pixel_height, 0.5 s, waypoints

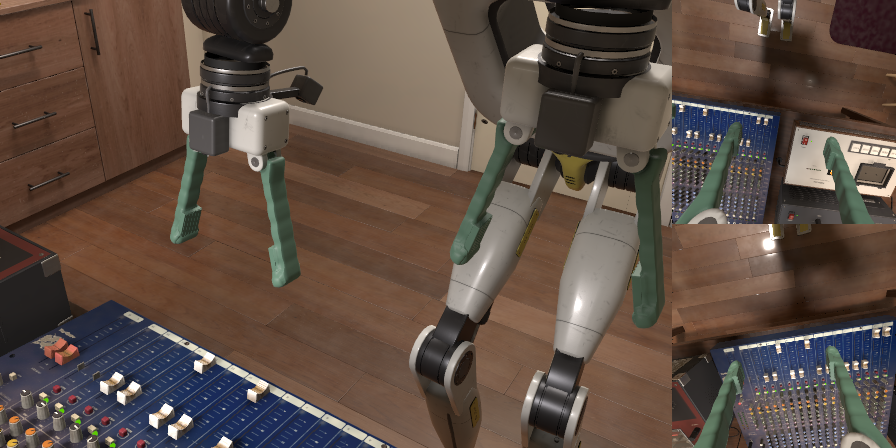R -105 373 584, -7 99 -10, 82 0 -57, 124. L 162 288 419, 0 100 0, 82 0 -57, 124. Camera 569, 0 50 86, 100 0 0

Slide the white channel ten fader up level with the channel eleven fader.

done
